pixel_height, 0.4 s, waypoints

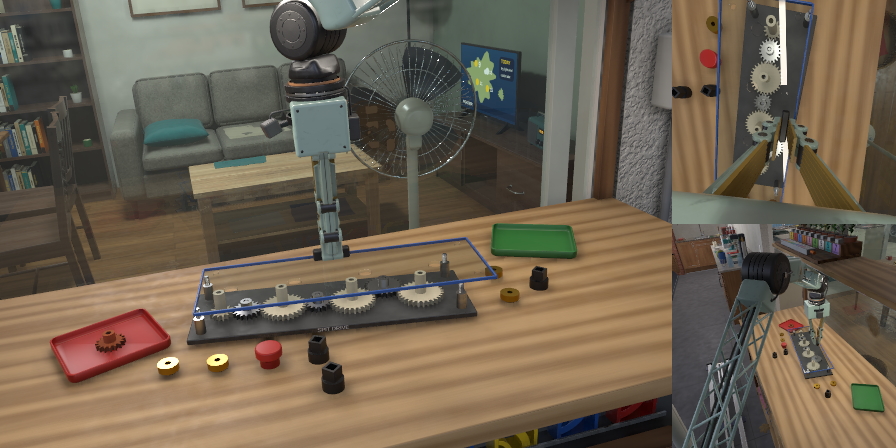R -37 399 939, 2 100 -1, -10 1 99, 13. Base. Camera 495, -3 36 93, 100 7 0

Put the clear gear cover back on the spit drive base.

R318241094501504502487 B500500500
